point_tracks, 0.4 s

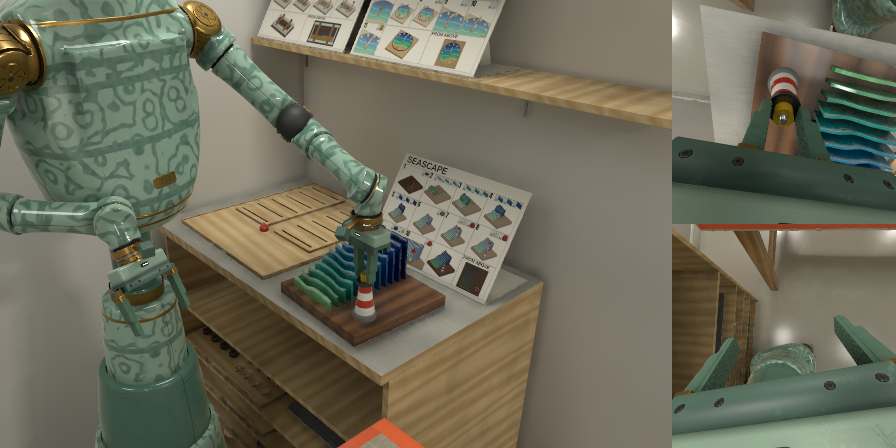R -344 180 1222, 41 91 11, -54 34 -77, 110. L 66 113 1394, 0 91 41, -61 -33 72, 29. Base. Camera 1707, 1 -91 -41
0: (133.8, 259.7, 1.208)
1: (184.8, 300.0, 1.272)
2: (134.7, 330.0, 1.172)
10: (365.3, 224.9, 1.345)
11: (357.2, 269.1, 1.412)
12: (371.3, 277.6, 1.377)
base: (0.000, 0.000, 0.000)

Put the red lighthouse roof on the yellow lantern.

0: (133.9, 259.7, 1.208)
1: (184.9, 300.1, 1.272)
2: (134.7, 330.0, 1.172)
10: (365.1, 220.0, 1.341)
11: (355.5, 263.7, 1.412)
12: (372.9, 274.0, 1.368)
